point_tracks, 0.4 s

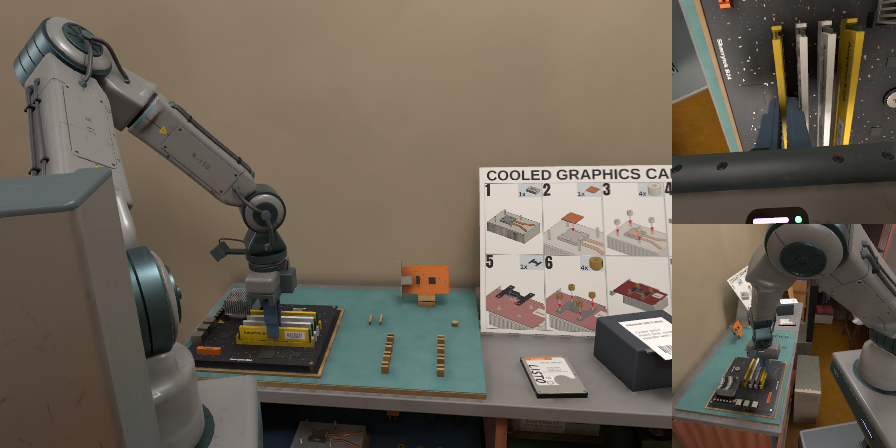R -109 186 1010, 6 95 31, 18 -32 93, 5. Base. Camera 547, -6 -95 -31
0: (266.8, 265.3, 0.973)
1: (271.2, 331.7, 0.999)
2: (275.1, 324.8, 1.022)
base: (0.000, 0.000, 0.000)

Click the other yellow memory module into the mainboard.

0: (266.1, 265.3, 0.973)
1: (269.9, 333.9, 0.992)
2: (276.2, 322.8, 1.029)
